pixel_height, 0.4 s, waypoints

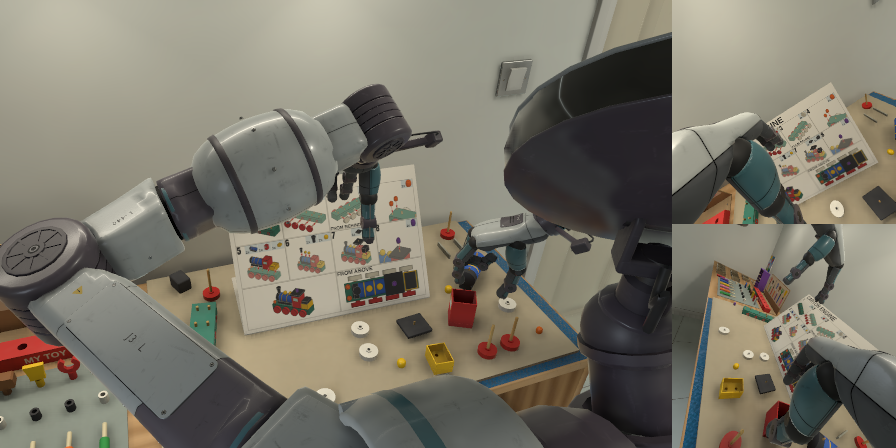R 289 665 787, -13 99 1, -94 -13 32, 42, tips 22 13 154, 22 95 155, 8 54 93. L 40 522 808, 0 100 0, 33 0 -94, 119, tips 22 14 152, 30 -130 154, 6 -130 154. Base. Camera 822, 1 56 83, 100 -2 0

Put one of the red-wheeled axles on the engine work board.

R493299131502476499478t500516500i501486500m500500501 L352211301 B500500500
